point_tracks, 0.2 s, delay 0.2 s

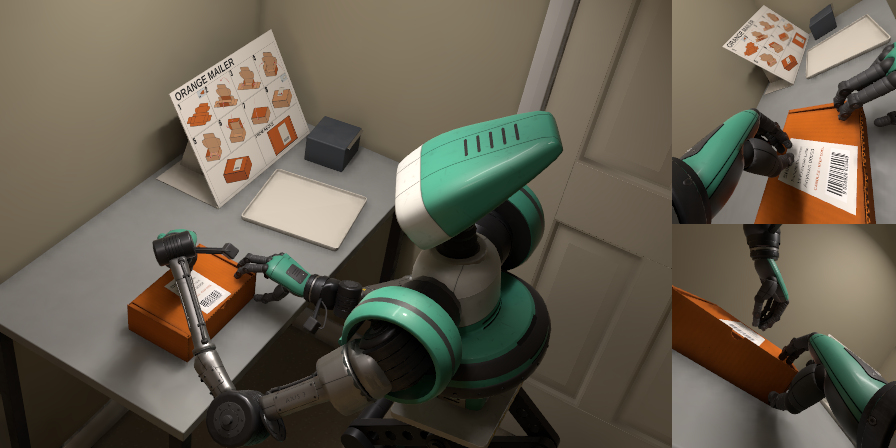R -182 128 1860, -75 26 61, -52 -81 -29, 52, tips 15 13 124, 24 79 126, 7 81 125, -10 40 66, -21 39 60. L -307 94 1806, -12 66 74, 6 75 -66, 6, tips 15 -36 124, 21 -57 126, 4 -57 126, -12 -57 122, -28 -60 109. Base. Camera 2158, 12 -76 -64
0: (289.8, 270.8, 1.787)
1: (258.3, 297.0, 1.871)
2: (239.7, 270.2, 1.850)
3: (0.015, 0.013, 0.124)
4: (0.024, 0.079, 0.126)
5: (0.007, 0.081, 0.125)
6: (-0.010, 0.040, 0.066)
7: (-0.021, 0.039, 0.060)
10: (185.1, 230.9, 1.716)
11: (185.3, 273.9, 1.797)
12: (185.9, 264.0, 1.814)
13: (0.015, -0.036, 0.124)
14: (0.021, -0.057, 0.126)
15: (0.004, -0.057, 0.126)
16: (-0.012, -0.057, 0.122)
17: (-0.028, -0.060, 0.109)
base: (0.000, 0.000, 0.000)

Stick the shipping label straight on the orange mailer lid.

0: (287.2, 273.5, 1.795)
1: (255.5, 298.3, 1.877)
2: (240.1, 277.4, 1.861)
4: (0.024, 0.077, 0.125)
5: (0.006, 0.065, 0.123)
10: (184.8, 231.0, 1.723)
11: (185.1, 273.9, 1.803)
12: (185.8, 264.1, 1.820)
